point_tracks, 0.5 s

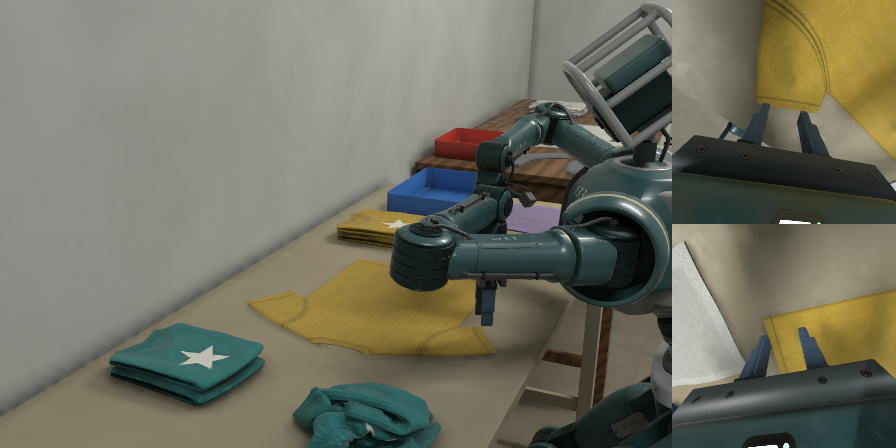R 322 61 1784, 0 95 30, -43 27 -86, 40. L 270 163 1530, 0 95 30, -5 -30 95, 40. Base. Camera 676, 0 -95 -30
0: (489.7, 197.5, 1.748)
1: (490.3, 247.6, 1.810)
2: (482.6, 256.2, 1.758)
10: (486.7, 250.4, 1.495)
11: (479.4, 306.2, 1.559)
12: (486.6, 319.4, 1.502)
base: (0.000, 0.000, 0.000)

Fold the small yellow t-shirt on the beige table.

0: (489.2, 220.5, 1.764)
1: (489.8, 269.5, 1.826)
2: (482.2, 278.5, 1.775)
10: (485.8, 266.9, 1.504)
11: (477.7, 321.7, 1.568)
12: (486.8, 335.3, 1.511)
